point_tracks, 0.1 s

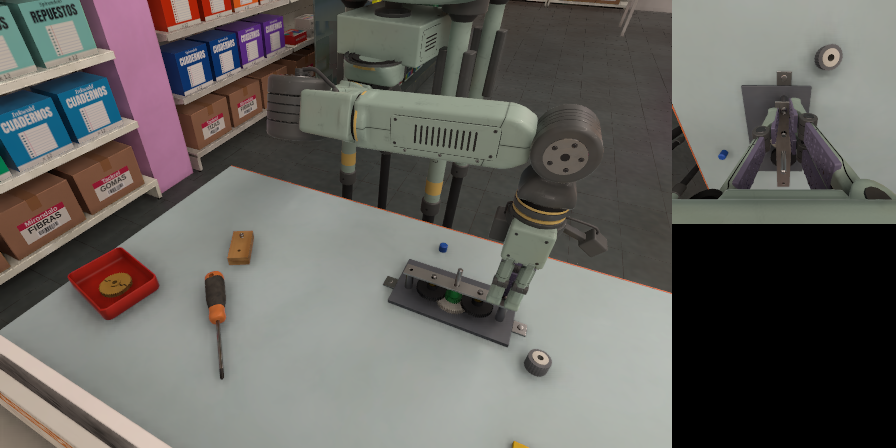R 255 101 591, 0 78 63, -45 56 -69, 13. Base. Camera 520, 0 -78 -63
0: (529.5, 229.2, 0.515)
1: (506.4, 283.3, 0.602)
2: (503.1, 298.1, 0.579)
base: (0.000, 0.000, 0.000)

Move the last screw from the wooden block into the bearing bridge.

0: (530.0, 228.0, 0.514)
1: (507.2, 280.3, 0.604)
2: (502.9, 299.5, 0.575)
